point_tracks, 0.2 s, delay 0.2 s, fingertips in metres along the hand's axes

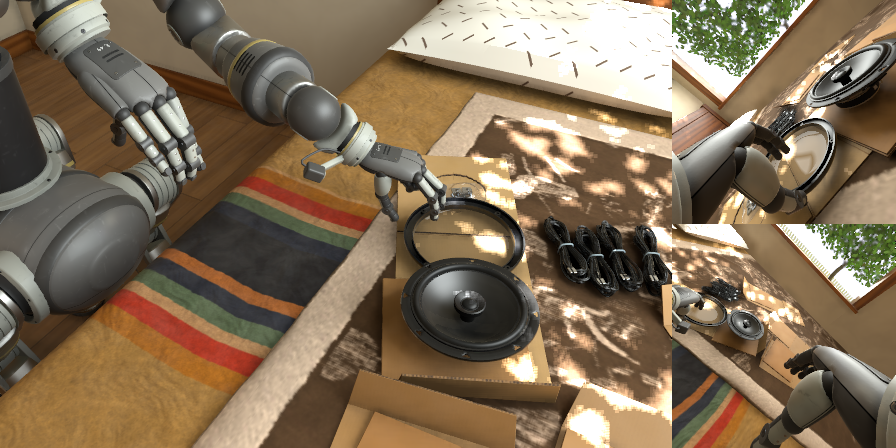R -179 -73 620, 1 76 65, 87 31 -38, 81, tips 13 -10 103, 18 89 104, 3 90 105, -11 90 102, -24 88 86. L 112 -16 897, 33 77 55, -91 9 41, 48, tips 13 -9 104, 20 -70 106, 5 -70 105, -8 -34 56, -18 -33 50. Camera 629, -1 -76 -65
0: (127.0, 33.9, 0.542)
1: (117.3, 136.3, 0.639)
2: (194.3, 163.3, 0.601)
3 thumb: (0.013, -0.010, 0.103)
4 index: (0.018, 0.089, 0.104)
5 middle: (0.003, 0.090, 0.105)
6 ring: (-0.011, 0.090, 0.102)
7 little: (-0.024, 0.088, 0.086)
10: (389.3, 141.6, 0.831)
11: (390.4, 214.0, 0.911)
12: (435.4, 209.3, 0.883)
13 thumb: (0.013, -0.009, 0.104)
14 index: (0.020, -0.070, 0.106)
15 middle: (0.005, -0.070, 0.105)
16 ring: (-0.008, -0.034, 0.056)
17 little: (-0.018, -0.033, 0.050)

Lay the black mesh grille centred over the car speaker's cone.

0: (127.1, 33.9, 0.542)
1: (117.4, 136.4, 0.639)
2: (194.4, 163.3, 0.601)
10: (388.4, 148.2, 0.839)
11: (392.9, 219.1, 0.917)
12: (430.4, 215.4, 0.894)
13 thumb: (0.013, -0.014, 0.104)
14 index: (0.020, -0.065, 0.106)
15 middle: (0.005, -0.065, 0.105)
17 little: (-0.017, -0.033, 0.050)
